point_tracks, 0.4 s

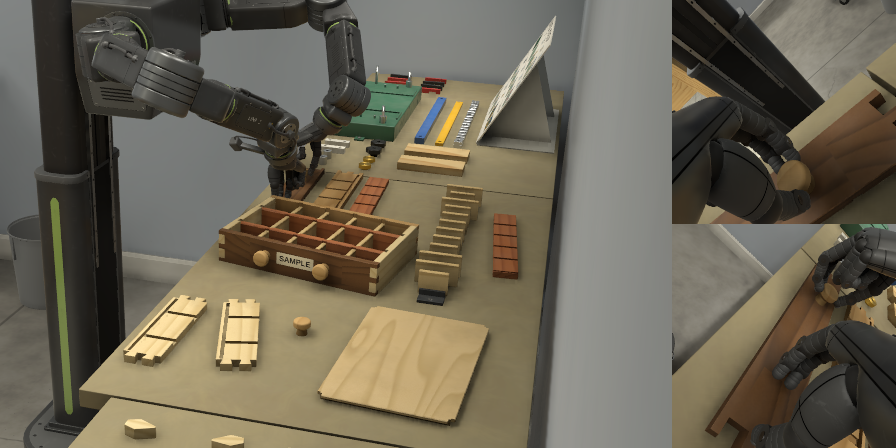R -112 -47 1956, -5 95 32, 23 -30 93, 38, tips 13 14 104, 20 65 105, 5 65 105, -8 34 56, -18 33 50. L -72 -117 2104, -4 92 38, 97 12 -19, 20, tips 12 -22 105, 20 -55 106, 5 -55 106, -9 -36 47, -18 -36 43. Base. Camera 720, 4 -93 -38
0: (280.9, 141.0, 1.917)
1: (274.6, 203.6, 1.929)
2: (282.9, 195.5, 1.983)
3: (0.013, 0.014, 0.104)
4: (0.020, 0.065, 0.105)
5: (0.005, 0.065, 0.105)
6: (-0.008, 0.034, 0.056)
7: (-0.018, 0.033, 0.050)
10: (303.1, 114.9, 2.058)
11: (310.7, 169.8, 2.100)
12: (292.7, 167.7, 2.108)
13: (0.012, -0.022, 0.105)
14: (0.020, -0.055, 0.106)
15: (0.005, -0.055, 0.106)
16: (-0.009, -0.036, 0.047)
17: (-0.018, -0.036, 0.043)
base: (0.000, 0.000, 0.000)

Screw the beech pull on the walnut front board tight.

0: (281.1, 144.5, 1.920)
1: (274.5, 207.0, 1.929)
2: (282.8, 199.3, 1.983)
4: (0.019, 0.066, 0.106)
5: (0.005, 0.066, 0.105)
6: (-0.009, 0.034, 0.055)
10: (304.0, 114.9, 2.059)
11: (312.4, 168.4, 2.110)
12: (292.3, 169.4, 2.098)
13: (0.012, -0.021, 0.105)
14: (0.020, -0.057, 0.106)
15: (0.005, -0.057, 0.106)
